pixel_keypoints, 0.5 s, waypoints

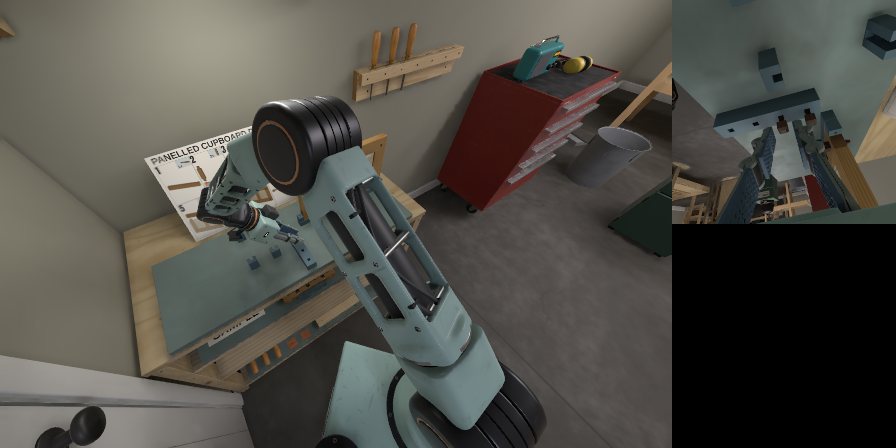R -132 37 754, 47 27 84, -55 -66 52, 29. Base. Camera 1524, 0 -62 -79

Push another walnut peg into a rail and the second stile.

R431501499459519510456512490 B500500500
